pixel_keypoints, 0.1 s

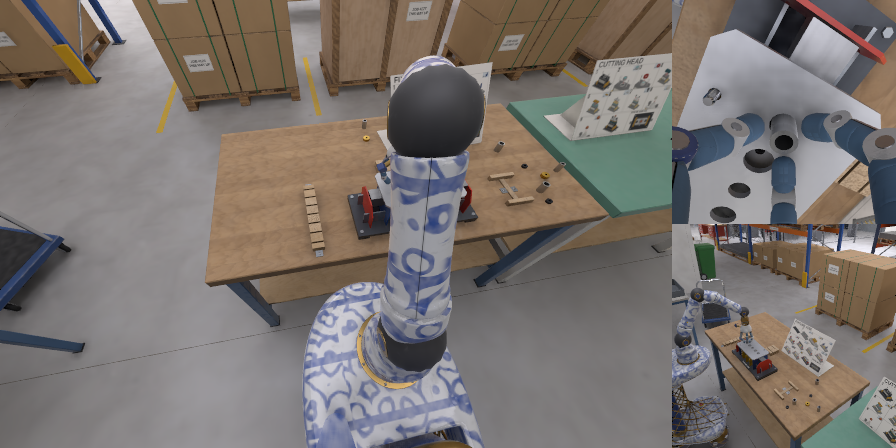R 183 -128 748, 0 54 84, -18 -83 53, 30, tips 0 -24 146, 20 11 147, -20 11 146. Base. Camera 714, 0 -55 -83

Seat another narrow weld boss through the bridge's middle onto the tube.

R570378469563439468557417478t500495500i506504500m494503500
